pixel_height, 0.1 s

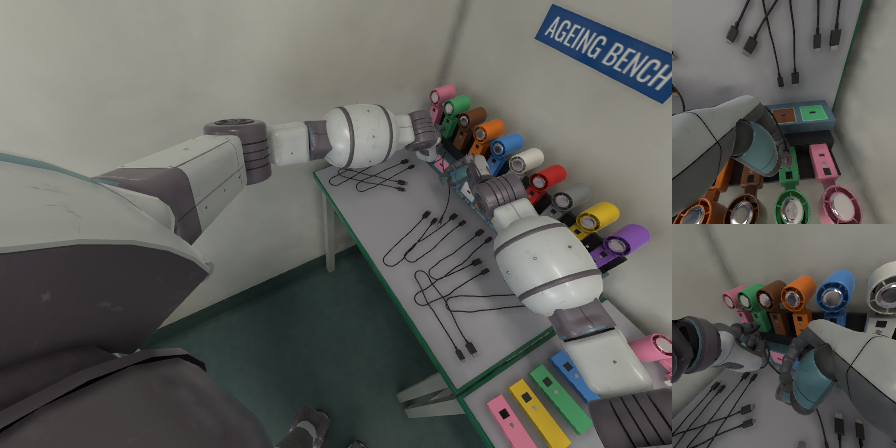R 331 636 621, -47 71 52, 74 -1 68, 0, tips 25 47 134, 30 62 135, 9 56 79. L 336 612 781, 60 8 80, -10 -98 18, 0, tips 21 -47 153, 25 -68 155, 9 -56 79. Base. Camera 743, 0 82 57, 100 0 0

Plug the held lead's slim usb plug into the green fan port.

R445173107500500500501t500510495i500491494m500500500 L439131132491500496500t502485495i502516494m500500500 B500500500
